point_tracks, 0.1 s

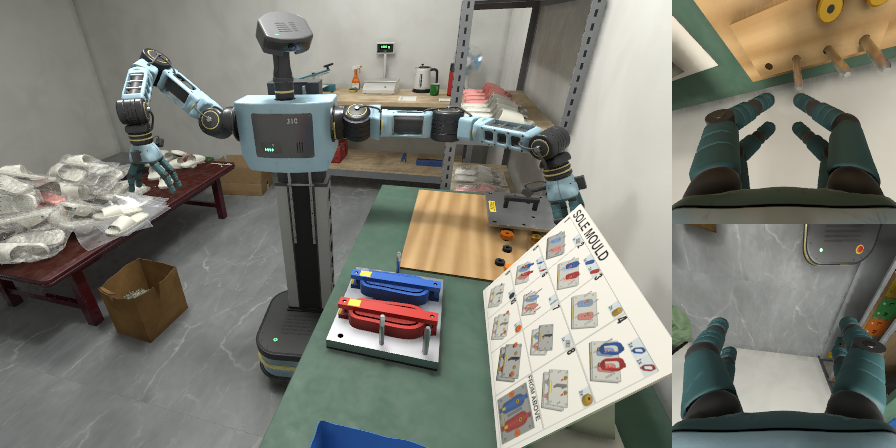R -547 -114 1090, 3 88 48, 99 3 -12, 112, tips 19 -66 131, 19 66 131, -19 66 131, -19 -66 131. L 599 4 909, 39 90 19, 58 -41 71, 19, tips 19 17 131, 19 -18 131, -19 -18 131, -19 18 132. Base. Camera 603, -3 -88 -48
0: (142.9, 146.4, 1.033)
1: (134.2, 184.8, 1.098)
2: (174.7, 185.7, 1.082)
3: (0.019, -0.066, 0.131)
4: (0.019, 0.066, 0.131)
5: (-0.019, 0.066, 0.131)
6: (-0.019, -0.066, 0.131)
10: (559.4, 180.7, 0.886)
11: (573.1, 221.4, 0.923)
12: (571.5, 227.7, 0.896)
13: (0.019, 0.017, 0.131)
14: (0.019, -0.018, 0.131)
15: (-0.019, -0.018, 0.131)
16: (-0.019, 0.018, 0.132)
base: (0.000, 0.000, 0.000)

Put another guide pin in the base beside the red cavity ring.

0: (142.9, 146.4, 1.033)
1: (134.2, 184.8, 1.098)
2: (174.6, 185.7, 1.082)
10: (565.8, 186.6, 0.898)
11: (580.3, 225.5, 0.936)
12: (580.0, 232.1, 0.908)
14: (0.019, -0.017, 0.131)
